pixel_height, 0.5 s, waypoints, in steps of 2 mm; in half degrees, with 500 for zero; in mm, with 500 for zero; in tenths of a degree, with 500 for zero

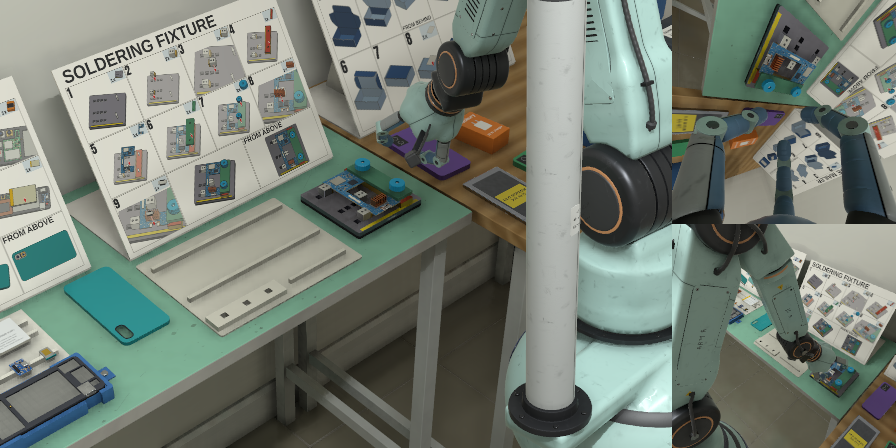R 115 892 1440, -27 79 55, -57 -59 57, 45, tips 0 -30 146, 27 15 147, -26 15 146. Base. Camera 1841, 0 59 81, 100 -1 0

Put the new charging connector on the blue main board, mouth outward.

done
